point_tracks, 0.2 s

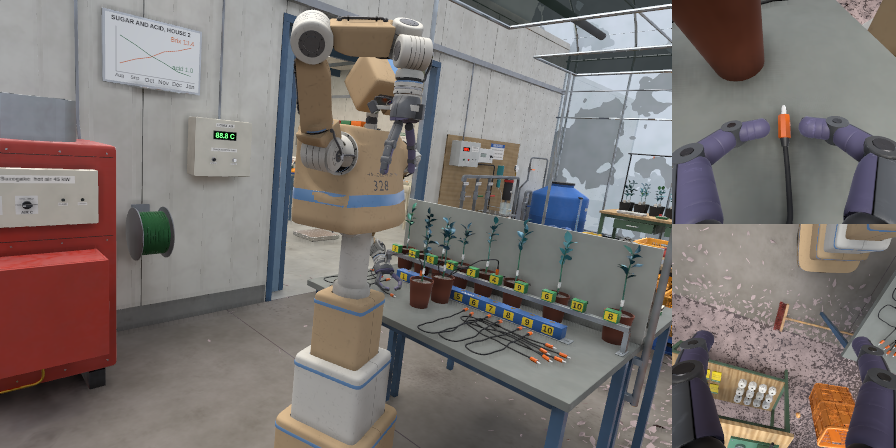R 136 -123 950, -9 98 19, 52 -11 85, 126, tips 0 -74 146, 0 74 147. L 239 282 1857, 26 74 -62, -92 -1 -40, 24, tips 0 21 129, 0 -20 130. Base. Camera 625, 9 -98 -18
0: (404.6, 109.3, 0.927)
1: (383.7, 166.5, 0.888)
2: (410.5, 166.2, 1.012)
3: (0.000, -0.074, 0.146)
4: (0.000, 0.074, 0.147)
10: (382.3, 267.1, 1.931)
11: (387.2, 290.0, 1.848)
12: (396.1, 289.5, 1.865)
13: (0.000, 0.021, 0.129)
14: (0.000, -0.020, 0.130)
base: (0.000, 0.000, 0.000)

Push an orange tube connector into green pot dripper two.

0: (404.7, 109.4, 0.927)
1: (383.7, 166.5, 0.887)
2: (410.5, 166.3, 1.011)
10: (382.7, 271.2, 1.931)
11: (387.3, 294.2, 1.846)
12: (396.3, 293.7, 1.864)
13: (0.000, 0.021, 0.130)
